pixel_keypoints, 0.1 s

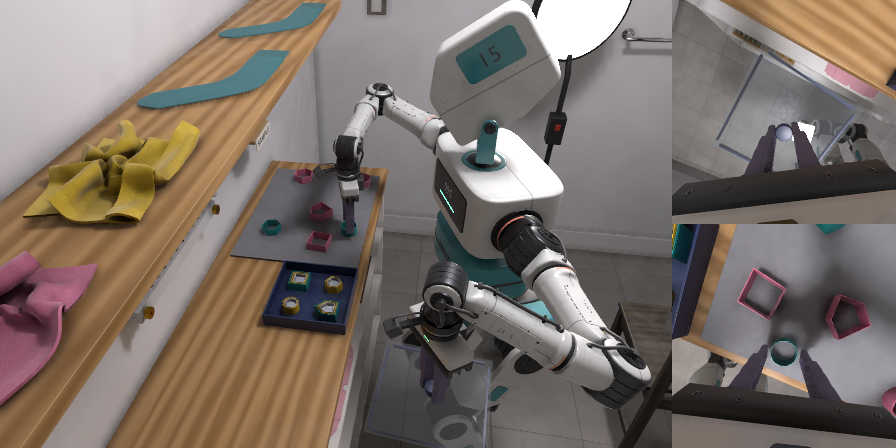R 38 -3 1569, 3 80 60, -10 -59 80, 59. L 177 301 949, 4 80 60, -41 -54 74, 29. Base. Camera 985, -3 -80 -60

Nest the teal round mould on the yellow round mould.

R511453506513515506510491505 L600680500590731496601755503
